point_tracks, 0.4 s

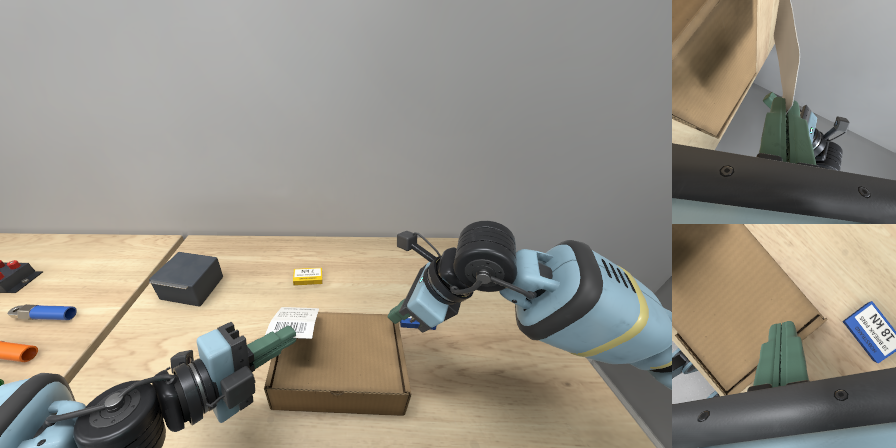R 111 167 494, -40 60 69, 52 -47 71, 0. L -79 179 428, 73 -21 65, 1 -95 -31, 0. Base. Camera 549, 0 -83 -56
0: (439.0, 284.5, 0.412)
1: (393.5, 317.6, 0.487)
2: (397.4, 309.9, 0.502)
10: (207.4, 380.4, 0.349)
11: (285.3, 330.4, 0.425)
12: (285.9, 340.8, 0.431)
base: (0.000, 0.000, 0.000)

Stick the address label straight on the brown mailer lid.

0: (439.0, 284.6, 0.412)
1: (393.0, 318.6, 0.486)
2: (397.8, 309.1, 0.503)
10: (254.4, 395.4, 0.344)
11: (324.5, 341.5, 0.420)
12: (324.6, 351.9, 0.426)
